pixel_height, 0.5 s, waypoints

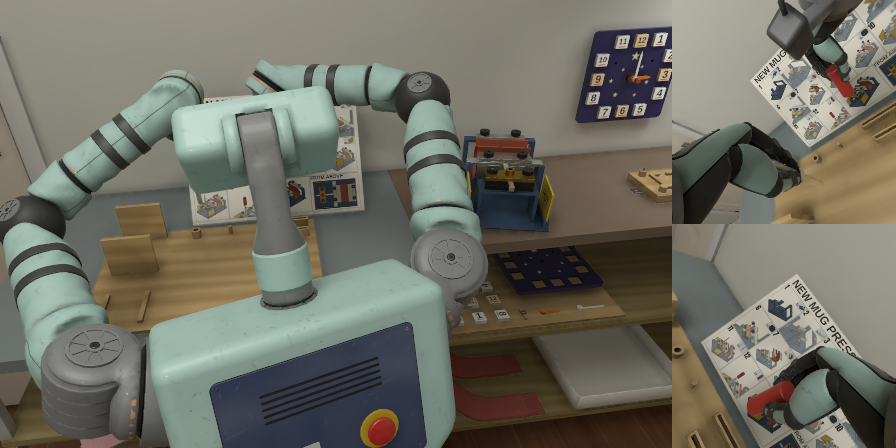R -180 483 1042, 0 100 0, -37 -1 93, 16, tips 13 24 104, 18 54 105, 3 51 105. L -288 455 904, -1 100 0, 37 0 -93, 1, tips 14 -32 104, 18 -46 105, 3 -44 105. Base. Camera 688, -2 54 84, 100 3 0

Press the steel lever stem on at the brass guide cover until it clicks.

R262147215500500499485t500509498i499495499m500495498 L192170233500500500499t502490497i499508497m500502499 B500500500
